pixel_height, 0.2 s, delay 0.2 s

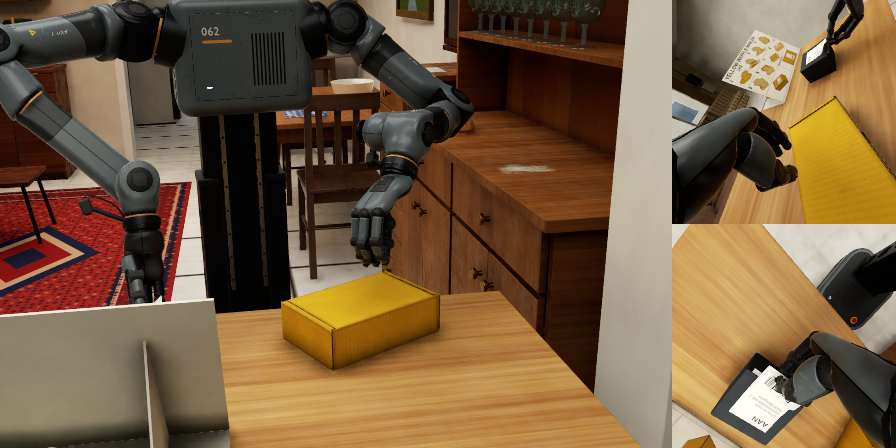R -341 503 1146, 22 49 -84, -12 87 48, 0, tips 16 42 122, 24 52 125, 6 53 124, -13 48 121. L 59 433 1188, 9 99 -14, 65 5 75, 24, tips 17 -27 124, 25 -68 125, 6 -67 124, -14 -67 121. Base. Camera 589, -1 30 95, 100 3 0

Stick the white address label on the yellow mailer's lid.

R137284128500500500500t506531484i498480490m500490495r500500500 L376253157500500500499t500500500i500500500m500501500r500500500
